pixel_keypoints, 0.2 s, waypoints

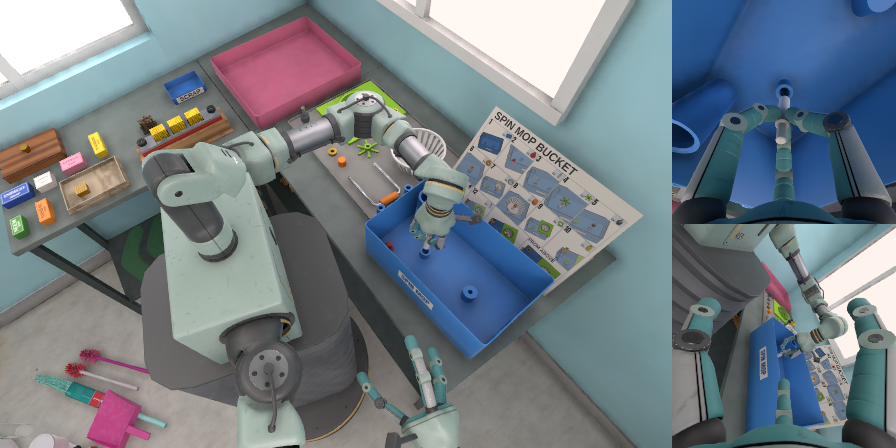R 117 239 656, -32 -76 56, 84 -51 -21, 142, tips 0 -82 147, 71 41 147, -71 41 147. L 244 37 978, 7 50 87, 33 81 -49, 8, tips 0 10 144, 10 -6 145, -12 -7 145. Base. Camera 984, -8 -51 -86

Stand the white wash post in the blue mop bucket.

R597811500526730500606671500 L599492512598542503585508523t500464469i456525443m545525445 B501501500
